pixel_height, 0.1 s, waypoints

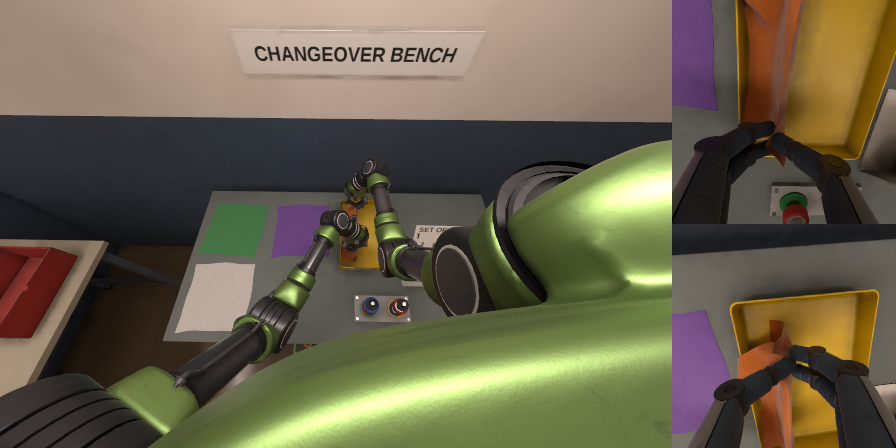R 86 854 547, 7 100 0, 100 -7 -1, 0, tips 0 3 140, 12 14 145, -12 15 145. L 82 854 343, 7 100 0, 100 -7 -2, 0, tips 0 -5 140, 12 -18 145, -12 -17 145. Base. Head -22 62. Camera 957, 0 88 47, 100 0 0

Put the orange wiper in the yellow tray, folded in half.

R360207080500500499500t500516489i500484493m500482493 L362248080500500499500t500482487i500518493m500517493 B500500500 E499500
